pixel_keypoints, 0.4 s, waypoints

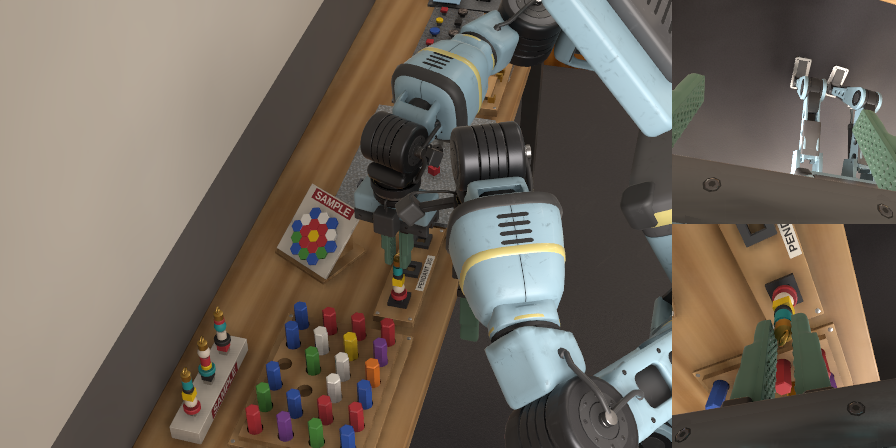R 90 48 1635, 6 75 65, 89 25 -37, 13. L 172 84 1329, 5 75 66, 30 -64 71, 110. Base. Camera 2040, -5 -75 -66

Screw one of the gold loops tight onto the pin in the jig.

R559452500558541501562554499 L646490500 B500500500
